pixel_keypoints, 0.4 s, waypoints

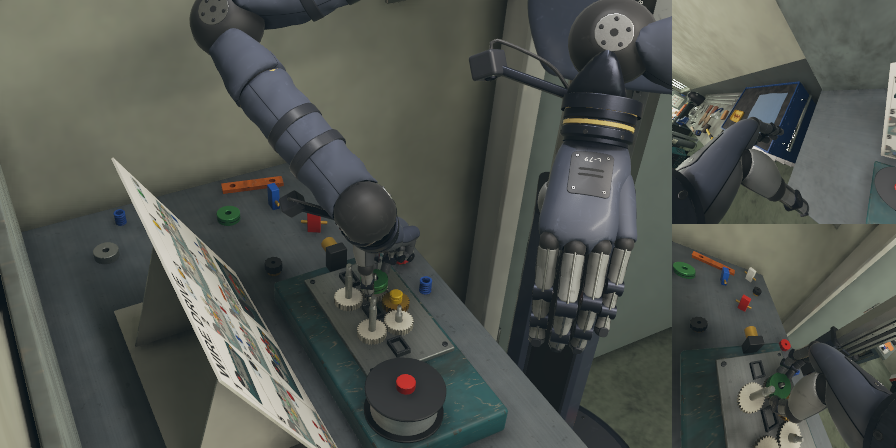R 54 74 1158, 0 78 62, 33 -59 74, 32, tips 15 23 124, 24 70 125, 6 70 125, -10 42 56, -22 42 51. L 192 58 734, 0 78 62, 26 -60 76, 96, tips 15 12 123, 21 -106 124, 4 -106 125, -13 -107 122, -28 -104 102. Camera 1739, 0 -78 -62

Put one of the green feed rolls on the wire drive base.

R540481502530600500542560504t500496500i500504500m500504501r500500500l501499500 L735433500
